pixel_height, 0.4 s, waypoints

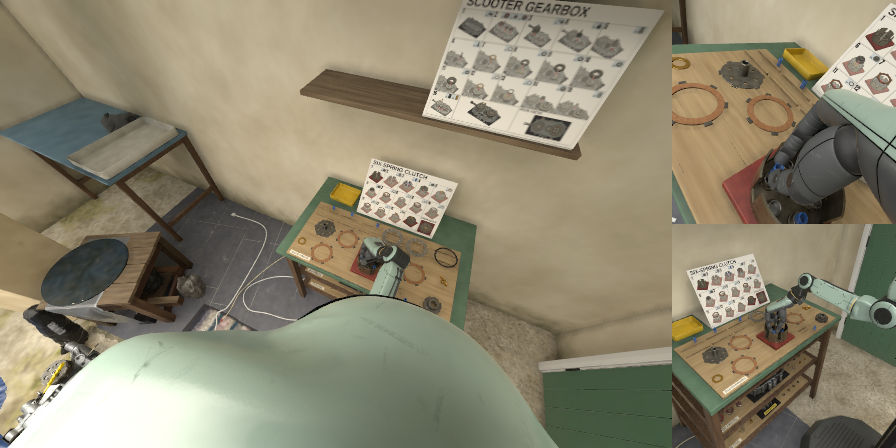R 126 899 466, -23 97 -2, -8 0 100, 0, tips 19 42 148, 22 68 150, 8 54 78, -13 51 69. Base. Camera 986, 0 81 59, 100 0 0

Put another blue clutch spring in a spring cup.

R362258077500500500499t501507498i501494498m500499501r500500501 B500500500
